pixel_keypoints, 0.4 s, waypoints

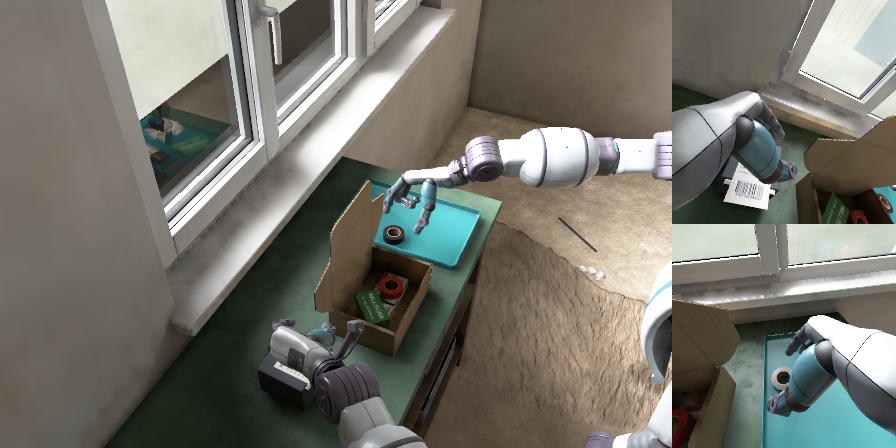R 169 -18 1553, -41 87 28, -67 -49 56, 57, tips 21 5 153, 22 111 155, 9 54 92. L -56 201 1199, 17 -15 97, 98 11 -15, 32, tips 22 -22 153, 21 -94 154, 8 -54 93. Camera 1886, -2 -73 -68

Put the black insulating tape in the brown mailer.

R583425509573498509550473512t501500500i500499500m500500500 L456683500484654499456649500t500501501i500500500m500500500
